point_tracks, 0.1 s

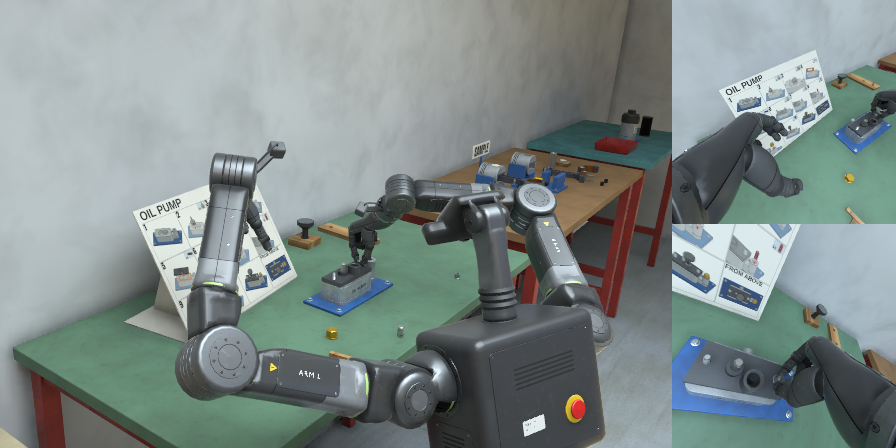R 61 89 1673, -5 95 32, -63 -28 73, 0, tips 15 36 124, 16 59 126, 7 43 68, -10 40 60, -21 40 54. L -158 26 1280, 34 72 60, 66 27 -70, 70, tips 15 -4 125, 24 -89 126, 6 -89 126, -10 -40 66, -22 -39 60. Base. Camera 714, 5 -94 -33
0: (362.6, 213.0, 1.634)
1: (362.4, 260.2, 1.665)
2: (357.0, 257.7, 1.680)
3: (0.015, 0.036, 0.124)
4: (0.016, 0.059, 0.126)
5: (0.007, 0.043, 0.068)
6: (-0.010, 0.040, 0.060)
7: (-0.021, 0.040, 0.054)
10: (224.3, 188.8, 1.208)
11: (265.8, 243.5, 1.248)
12: (238.6, 229.8, 1.311)
13: (0.015, -0.004, 0.125)
14: (0.024, -0.089, 0.126)
15: (0.006, -0.089, 0.126)
16: (-0.010, -0.040, 0.066)
17: (-0.022, -0.039, 0.060)
base: (0.000, 0.000, 0.000)

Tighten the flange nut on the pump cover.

0: (363.0, 213.0, 1.635)
1: (361.0, 260.5, 1.664)
2: (358.8, 257.4, 1.683)
3: (0.016, 0.046, 0.121)
4: (0.018, 0.047, 0.122)
5: (0.007, 0.043, 0.064)
6: (-0.010, 0.041, 0.057)
7: (-0.021, 0.040, 0.052)
10: (224.4, 188.8, 1.208)
11: (265.8, 243.5, 1.249)
12: (238.6, 229.8, 1.312)
16: (-0.010, -0.041, 0.066)
17: (-0.021, -0.039, 0.059)
